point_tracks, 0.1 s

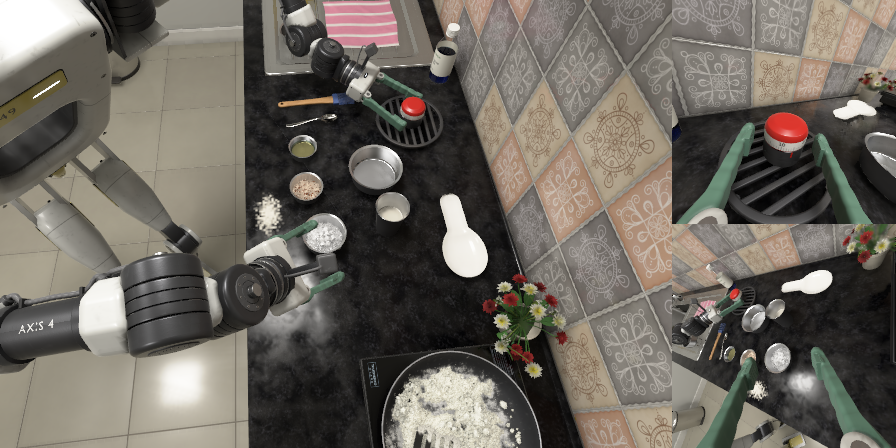R -27 51 701, 40 -16 90, 46 89 -5, 84. L 188 -295 1067, 85 53 4, -47 78 -41, 90. Camera 1761, 2 -45 -89
0: (283.1, 271.4, 0.593)
1: (305.3, 225.7, 0.703)
2: (333.2, 279.5, 0.699)
10: (368.4, 84.7, 1.062)
11: (398.6, 124.1, 1.044)
12: (415.5, 95.9, 1.089)

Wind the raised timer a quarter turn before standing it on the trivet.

0: (282.7, 271.3, 0.592)
1: (305.0, 225.6, 0.703)
2: (332.9, 279.5, 0.698)
10: (359.2, 71.9, 1.042)
11: (389.8, 112.0, 1.024)
12: (407.4, 83.8, 1.069)
